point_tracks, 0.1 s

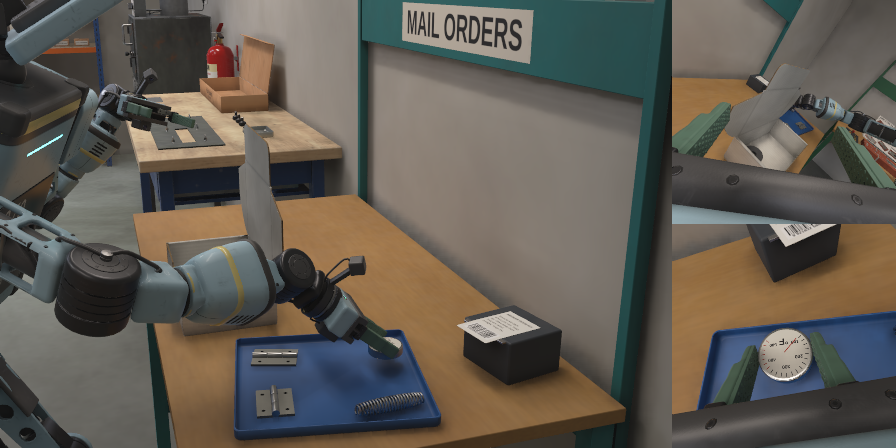R 80 195 1285, 76 55 36, 24 29 -93, 56. L -374 -238 1731, 72 27 -64, -64 -9 -76, 110. Base. Camera 1421, -1 -95 -30
0: (328.1, 303.8, 1.242)
1: (376.5, 330.9, 1.320)
2: (389.8, 350.5, 1.250)
10: (137.7, 107.7, 1.807)
11: (143.8, 111.1, 1.681)
12: (190.5, 122.2, 1.781)
base: (0.000, 0.000, 0.000)

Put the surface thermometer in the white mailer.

0: (315.8, 277.9, 1.230)
1: (365.6, 309.0, 1.302)
2: (376.0, 322.6, 1.250)
10: (137.6, 107.8, 1.808)
11: (143.7, 111.2, 1.682)
12: (190.4, 122.4, 1.781)
